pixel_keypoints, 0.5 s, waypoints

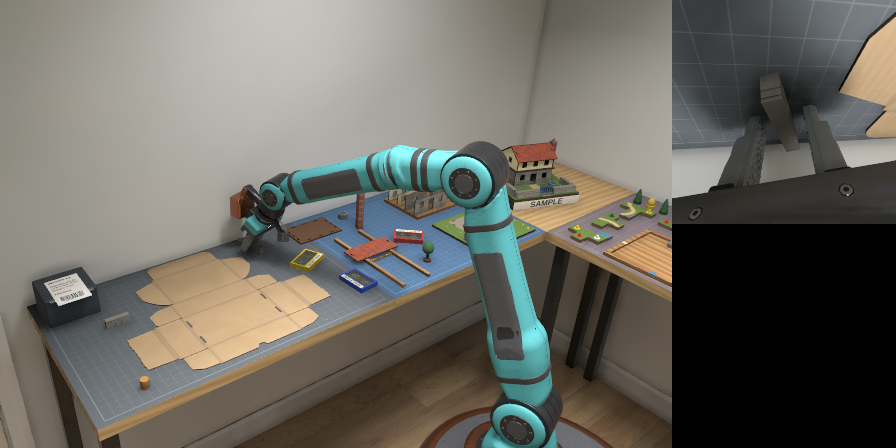R -244 56 1840, -43 62 65, -56 38 -74, 34. Base. Camera 942, 3 -88 -47

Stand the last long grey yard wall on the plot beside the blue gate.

R429488500417525495410531506 B500500500
